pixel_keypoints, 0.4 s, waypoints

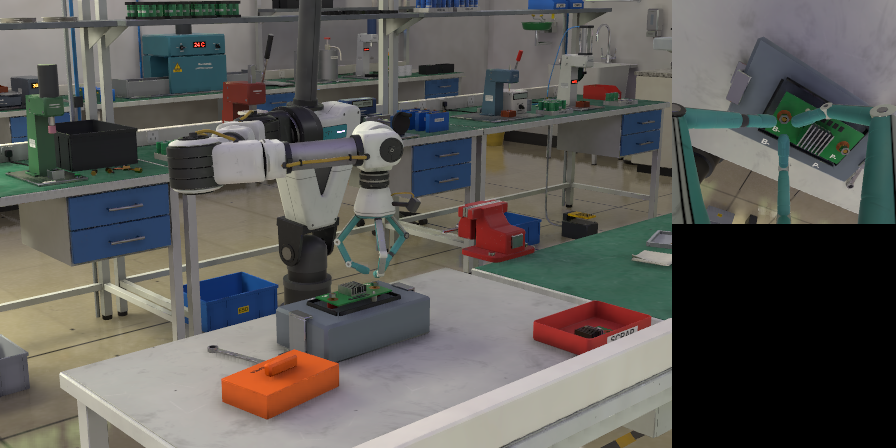R 79 122 1916, 1 97 24, -77 16 -62, 22, tips 0 -17 168, 15 9 167, -15 8 168. Base. Camera 671, -1 -97 -23

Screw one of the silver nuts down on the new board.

R537474495544558494531563496t500500500i500500500m500500500 B500500500
